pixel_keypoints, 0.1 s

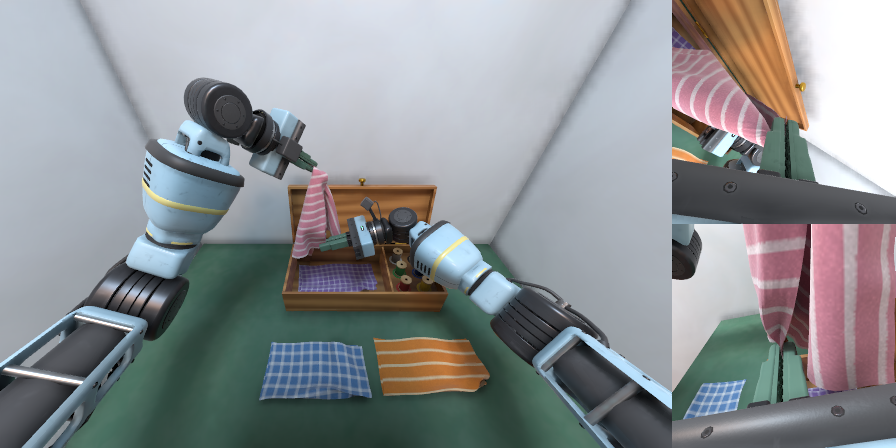R -31 56 586, -97 25 7, -10 -61 79, 2. L -57 -129 492, 52 16 84, 43 -90 -9, 2. Base. Head 0 38. Camera 608, 0 -79 -62

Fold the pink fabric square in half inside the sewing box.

R533512497489533506489527496 L431371501474406502471416501 B500500500 E499500
